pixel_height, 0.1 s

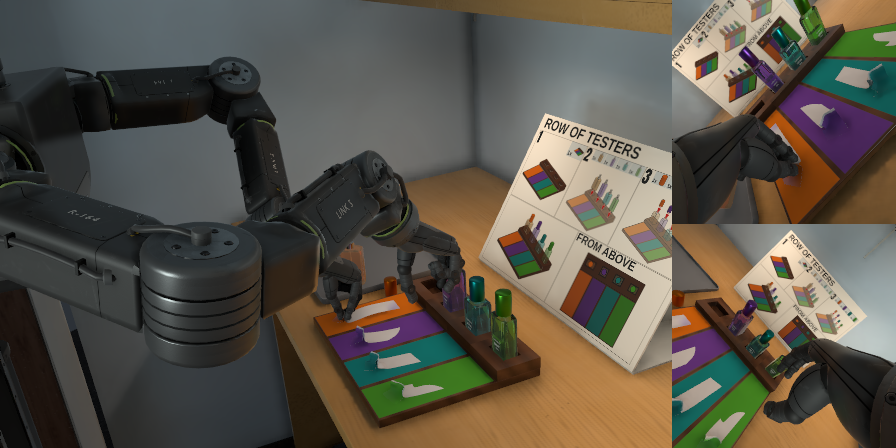R 74 441 790, 0 100 0, 87 0 49, 39, tips 13 13 104, 20 65 106, 5 65 105, -8 34 55, -18 33 50. L -49 575 979, 0 100 1, -98 0 -19, 0, tips 13 -30 106, 20 -40 105, 6 -39 105, -8 -36 47, -18 -35 43. Base. Camera 604, -5 39 92, 99 12 0

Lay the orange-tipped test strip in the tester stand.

R428288163500500500501t500500500i500500500m500500500r500500500l500500500 L345312029500500500528t499514499i501478502m500478501r500502507l500501504 B500500500
